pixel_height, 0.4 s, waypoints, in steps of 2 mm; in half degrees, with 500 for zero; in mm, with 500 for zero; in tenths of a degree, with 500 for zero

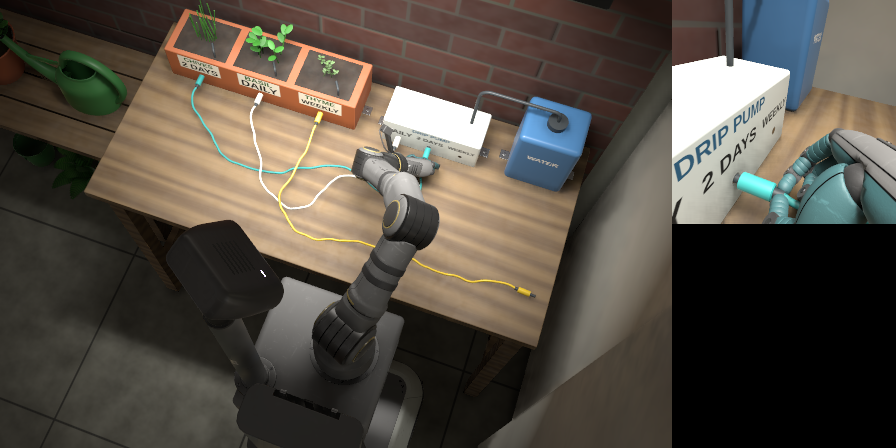R 195 1692 851, 21 80 56, 94 0 -35, 0, tips 15 31 89, 16 47 91, 6 37 58. Base. Camera 2570, -1 93 38, 100 1 0

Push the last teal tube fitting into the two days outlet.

R424156439500500500501t502512493i502488493m500500497 B500499500
